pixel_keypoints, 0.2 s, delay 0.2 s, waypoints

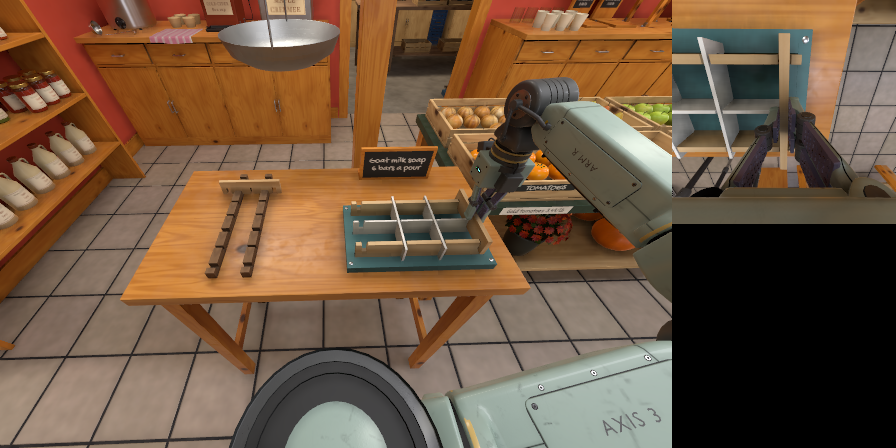R 319 -27 577, 0 66 75, 100 -3 2, 9. Base. Head 0 48. Camera 496, 0 -67 -74

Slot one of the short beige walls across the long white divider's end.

R660423515630485513639485512 B500500500 E505497
